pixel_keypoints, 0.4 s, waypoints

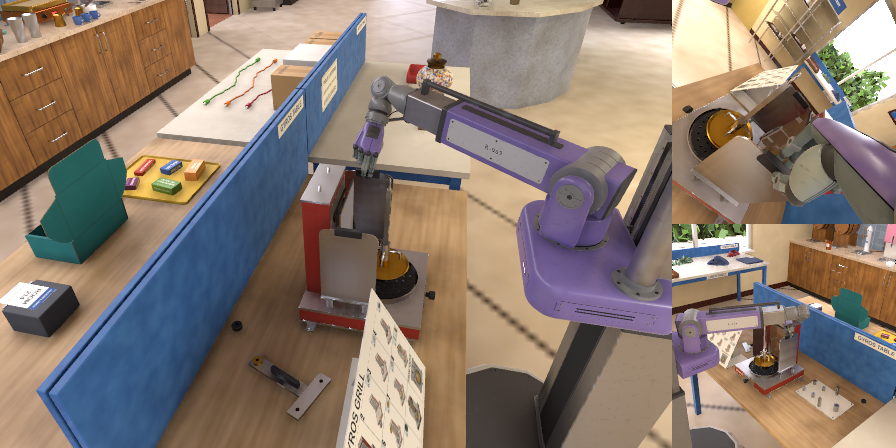R 92 -150 1328, -17 77 61, -23 57 -79, 7, tips 14 36 122, 24 58 122, 5 58 123, -8 28 64, -17 31 56. Base. Camera 1021, -1 -81 -59

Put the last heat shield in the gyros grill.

R540367502532420499530425504t502523489i498488496m500488494r500500499l501500501 B500500500
